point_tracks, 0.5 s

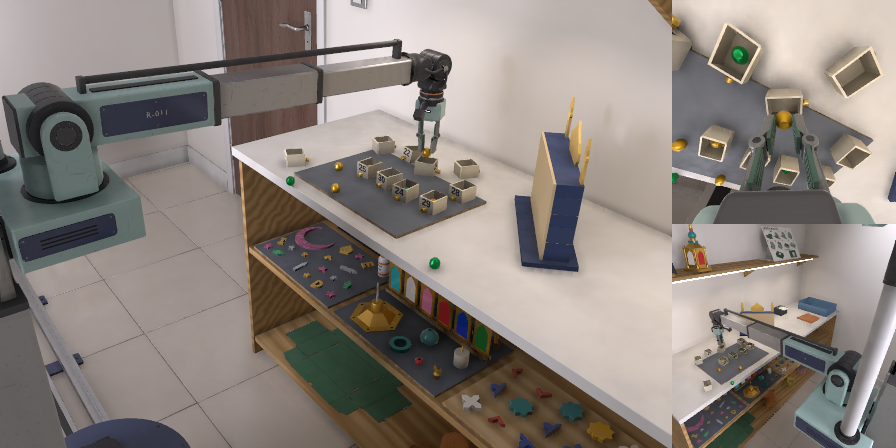R 252 -215 1839, -1 87 49, 91 20 -35, 22. Base. Camera 801, 1 -87 -49
0: (429.7, 103.4, 1.780)
1: (419.1, 143.9, 1.846)
2: (433.6, 146.3, 1.832)
base: (0.000, 0.000, 0.000)

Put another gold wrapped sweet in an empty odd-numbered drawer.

0: (429.4, 108.1, 1.789)
1: (419.6, 148.3, 1.854)
2: (432.7, 150.5, 1.841)
